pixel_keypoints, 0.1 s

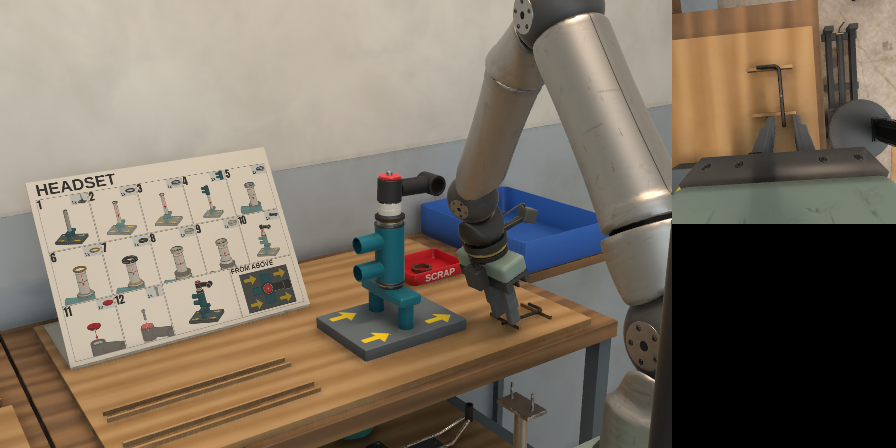R 278 145 1297, 32 83 45, 52 24 -82, 25. Camera 581, -3 -95 -30

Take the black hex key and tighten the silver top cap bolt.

R650550502658632502677645502
